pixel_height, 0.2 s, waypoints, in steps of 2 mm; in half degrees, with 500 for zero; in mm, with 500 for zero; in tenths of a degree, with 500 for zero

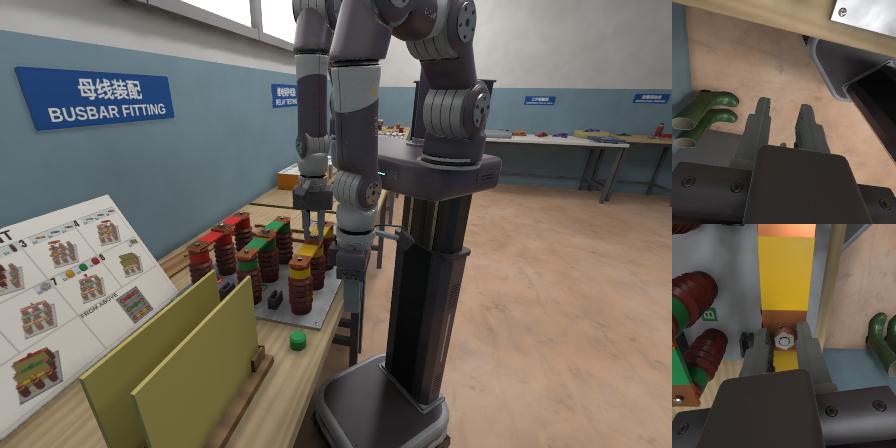R -53 333 728, 0 100 -1, 100 0 -4, 25. L 38 368 498, 0 100 0, 22 0 98, 27. Base. Camera 1351, 0 39 92, 100 -1 0

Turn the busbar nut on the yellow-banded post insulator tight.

R313232509500447500500 L352299491
